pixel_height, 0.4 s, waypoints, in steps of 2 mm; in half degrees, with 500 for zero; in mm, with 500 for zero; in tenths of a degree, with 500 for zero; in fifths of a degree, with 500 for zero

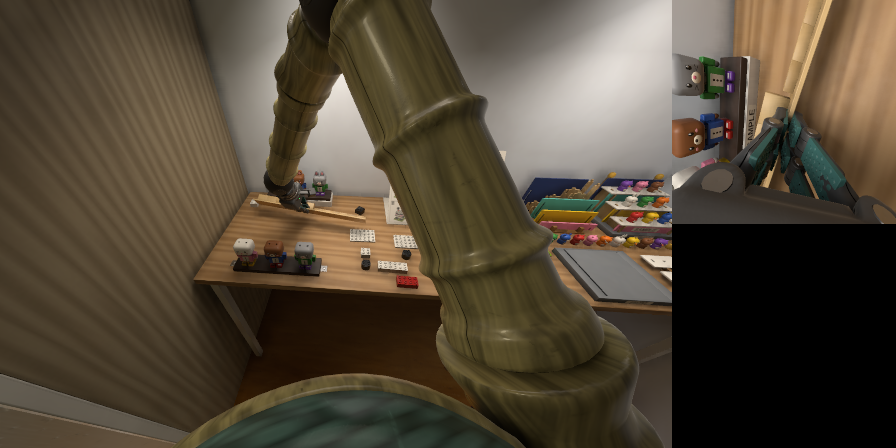R -133 531 699, 15 84 52, -23 55 -81, 5. Base. Head -16 41. Camera 1376, 0 66 75, 100 0 0

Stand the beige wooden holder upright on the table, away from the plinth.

R289204419524477496495 B500500500 E501500
